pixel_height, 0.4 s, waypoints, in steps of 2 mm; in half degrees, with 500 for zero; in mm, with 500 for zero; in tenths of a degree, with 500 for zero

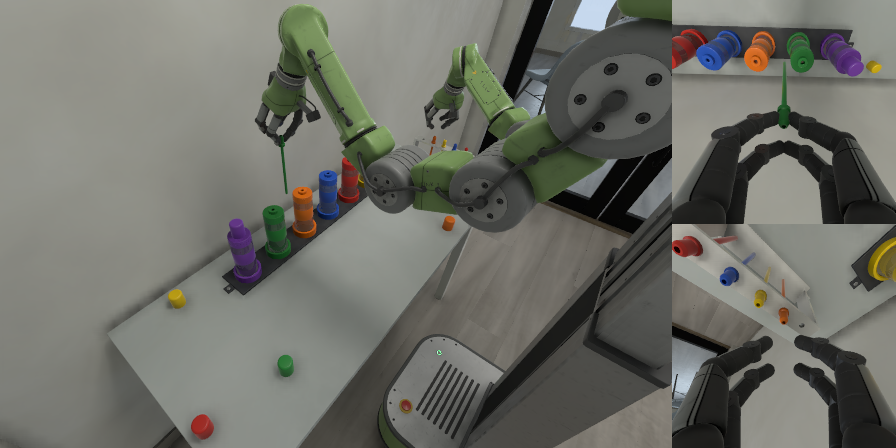R 368 524 1088, -2 92 40, -100 0 -4, 23, tips 18 -20 146, 18 20 146, -18 19 146, -18 -20 146. L -133 380 711, -31 91 26, -64 0 -77, 6, tips 18 10 146, 18 -11 146, -18 -5 143, -18 6 143. Base. Camera 1507, 2 69 73, 100 -2 0

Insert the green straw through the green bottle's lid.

R436121491500500500501t500501500i500500500m500501500r500500500 L259145553500500500494t500484492i500523488m500515492r500485492 B500500500
